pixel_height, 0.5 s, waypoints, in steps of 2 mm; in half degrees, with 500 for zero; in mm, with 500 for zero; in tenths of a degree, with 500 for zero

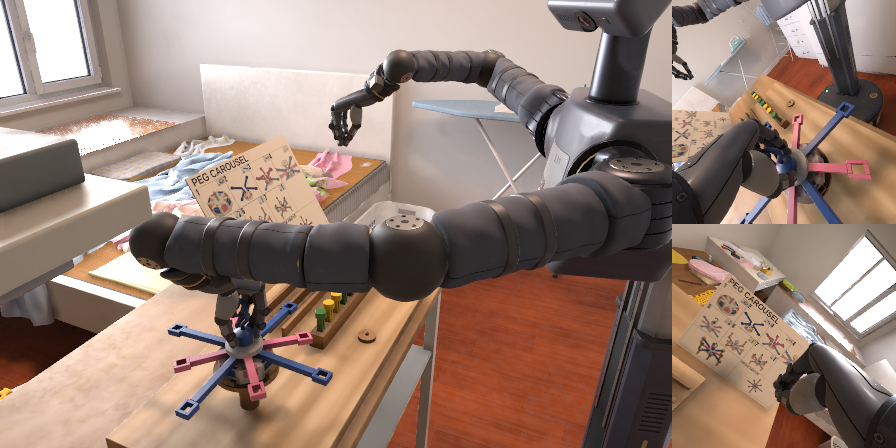R 14 339 1241, -13 99 4, -93 -14 35, 0, tips 14 39 123, 21 48 125, 4 50 125, -12 51 122, -28 53 109. L -143 484 659, 0 100 0, -67 0 -75, 22, tips 15 -28 124, 21 -64 125, 4 -65 125, -12 -59 122, -28 -60 109. Base. Camera 1486, 0 41 91, 100 0 0

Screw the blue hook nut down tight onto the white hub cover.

R341140573t501504499i500502500m500500500r500501500l500500500 L243332502499398500510t500505500i499494500m500495500r500495500l500495500 B500500500
